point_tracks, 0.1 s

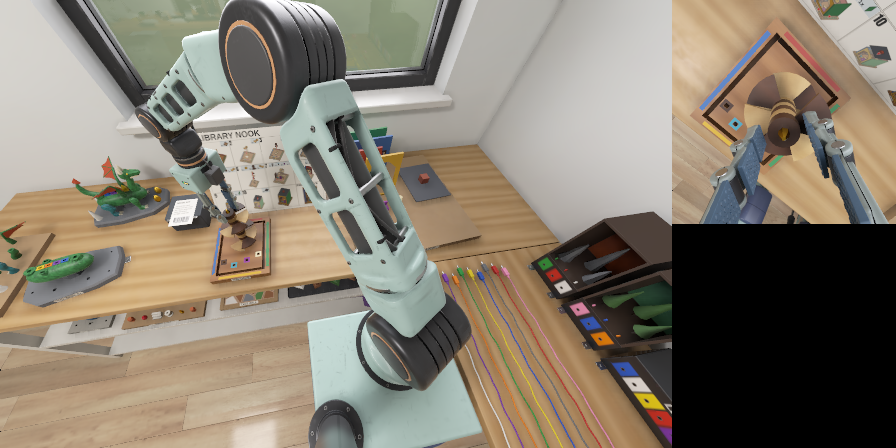R -322 -41 657, 1 58 82, 35 -77 54, 44. Base. Head -10 55. Camera 1479, 0 -57 -82
0: (205.4, 178.7, 0.559)
1: (218.5, 217.2, 0.640)
2: (231.9, 201.0, 0.674)
base: (0.000, 0.000, 0.000)
head: (-0.171, 0.962)

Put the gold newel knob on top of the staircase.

0: (203.2, 170.5, 0.540)
1: (217.0, 211.2, 0.620)
2: (230.9, 194.9, 0.655)
